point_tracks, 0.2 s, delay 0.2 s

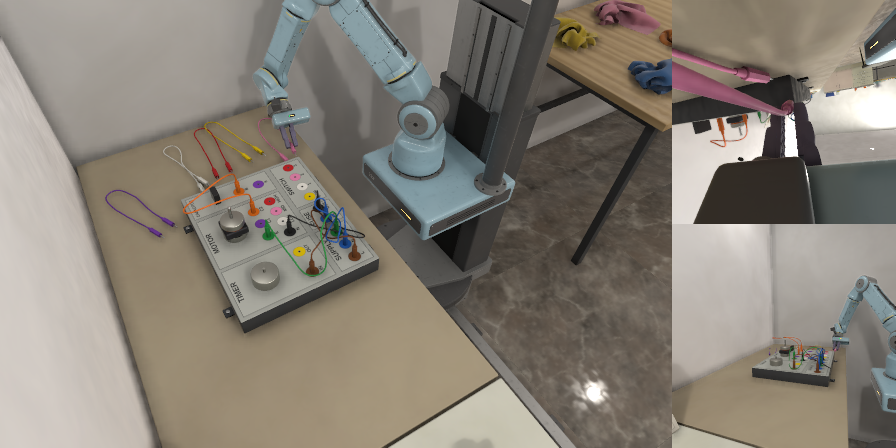R -131 -226 1371, 29 96 -8, 94 -26 22, 10. Base. Camera 918, -2 -67 -74
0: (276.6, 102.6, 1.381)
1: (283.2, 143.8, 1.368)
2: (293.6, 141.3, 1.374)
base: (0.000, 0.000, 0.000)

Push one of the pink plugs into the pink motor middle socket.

0: (274.1, 79.2, 1.274)
1: (281.0, 125.8, 1.296)
2: (288.3, 124.2, 1.300)
